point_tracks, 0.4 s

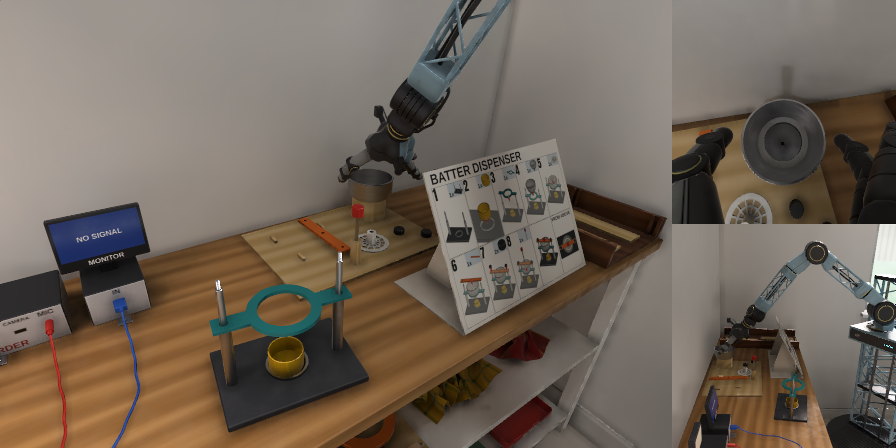R 97 -135 1062, -24 40 88, 94 -14 32, 138, tips 0 -82 176, 30 125 157, 0 80 178, -30 122 159. Camera 520, 2 -88 -47
0: (388.1, 145.4, 0.956)
1: (344.0, 174.8, 1.037)
2: (398.6, 168.6, 1.087)
3: (0.000, -0.082, 0.176)
4: (0.030, 0.125, 0.157)
5: (0.000, 0.080, 0.178)
6: (-0.030, 0.122, 0.159)

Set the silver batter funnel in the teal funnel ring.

0: (386.8, 153.3, 0.971)
1: (343.3, 181.5, 1.052)
2: (397.2, 175.1, 1.102)
6: (-0.030, 0.125, 0.156)
